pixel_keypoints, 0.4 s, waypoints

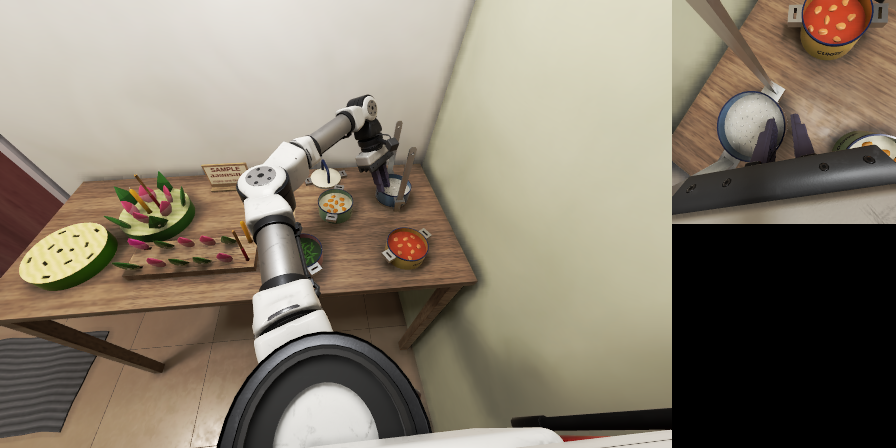R 144 -116 755, 35 80 49, -65 58 -49, 20. Camera 1348, 0 -64 -77

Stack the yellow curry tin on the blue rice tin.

R529401413547451431540464425
